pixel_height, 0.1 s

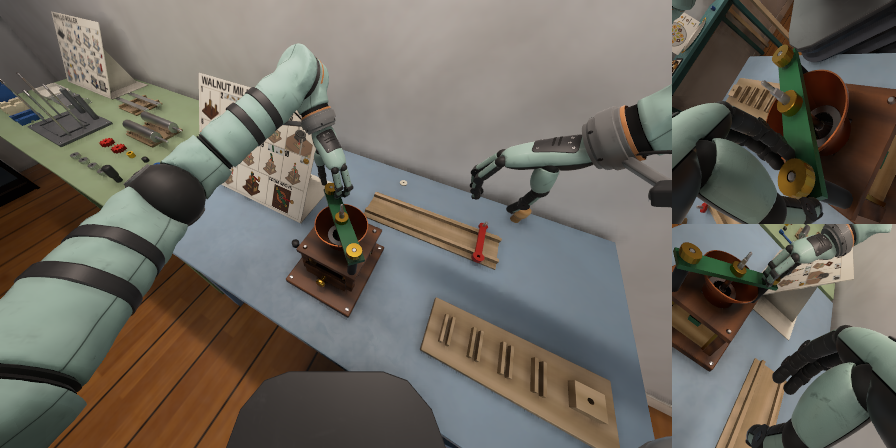R 246 255 239, 1 100 1, -77 0 64, 38, tips 12 14 104, 18 64 105, 4 64 105. L -10 333 347, 0 100 0, -61 0 79, 37, tips 14 -15 104, 17 -64 106, 4 -65 105. Base. Head 0 43. Camera 515, 0 80 60, 100 0 0

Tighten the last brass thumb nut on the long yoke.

R494198261500500500501t500500500i500500499m500500500 L330186183500469500499t500500500i501501500m500502500 B500500500
